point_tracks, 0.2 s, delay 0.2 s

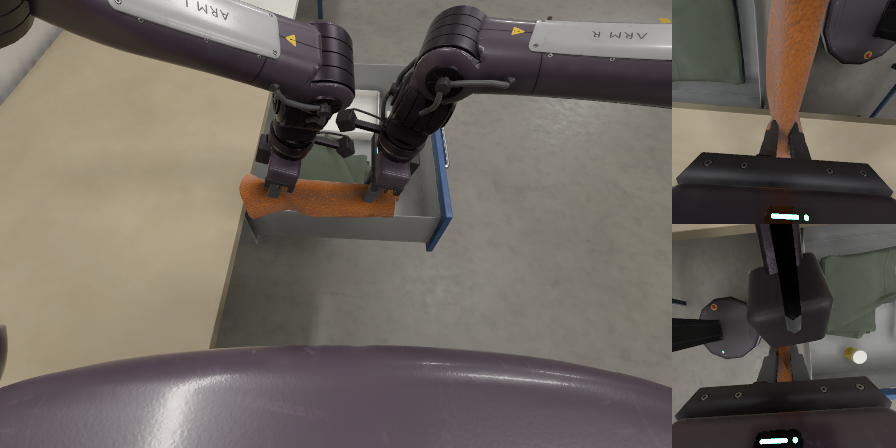R 62 -61 596, -24 47 85, 5 -87 49, 16. L -115 -69 602, -34 45 83, -6 87 -49, 14. Base. Head 0 60. Camera 830, 0 -49 -87
0: (394.5, 146.7, 0.494)
1: (368.5, 197.9, 0.587)
2: (368.5, 182.2, 0.604)
10: (288.0, 144.3, 0.503)
11: (272.4, 193.5, 0.594)
12: (275.2, 178.6, 0.611)
base: (0.000, 0.000, 0.000)
head: (0.000, 1.049)

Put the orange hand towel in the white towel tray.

0: (394.2, 146.8, 0.493)
1: (368.4, 196.5, 0.588)
2: (368.5, 183.7, 0.602)
10: (287.1, 144.6, 0.502)
11: (272.0, 192.0, 0.595)
12: (274.3, 180.1, 0.609)
base: (0.002, -0.005, -0.026)
head: (-0.002, 1.050)
